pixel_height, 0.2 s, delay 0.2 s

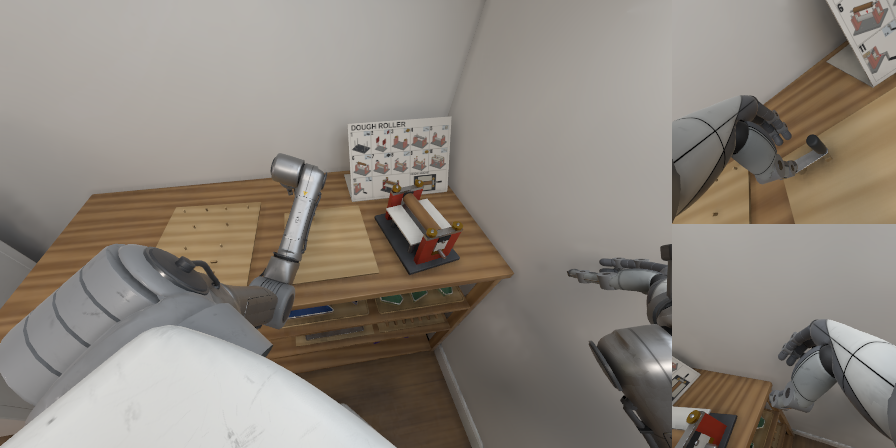R 465 381 240, -11 70 70, 99 1 15, 50, tips 13 18 134, 25 84 135, 6 84 136, -11 84 132. L -130 585 659, 0 100 0, 15 0 -99, 34, tips 14 -26 134, 25 -76 136, 7 -76 135, -11 -43 71. Base. Head 36 47. Camera 689, 0 73 68, 100 0 0

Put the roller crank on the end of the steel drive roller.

R593269308500500500499t500500500i500500500m500500500r500500500 L300204080500500500499t500500500i500500500m500500500r500500500 B500500500 E499500
